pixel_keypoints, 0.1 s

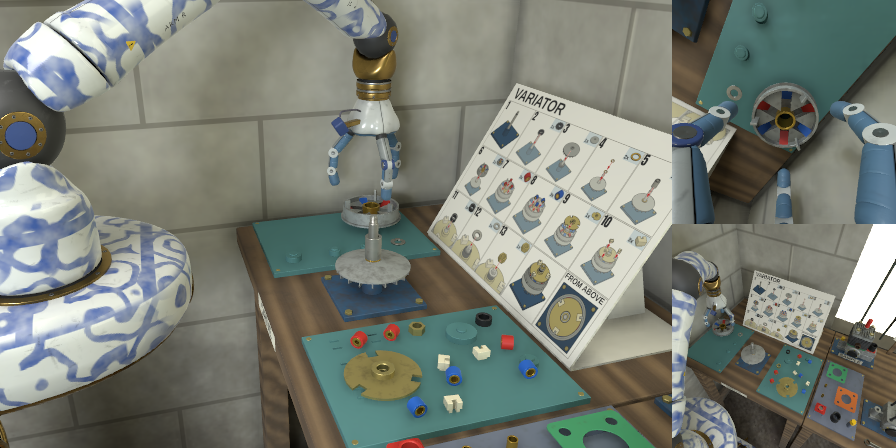R 63 -78 1114, 0 92 39, -33 -37 87, 114, tips 0 -65 147, 57 33 147, -56 32 147. Base. Camera 1265, 0 -92 -40

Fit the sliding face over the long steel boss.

R536336502550453500519417504t500500500i500500500m500500500 B500500500
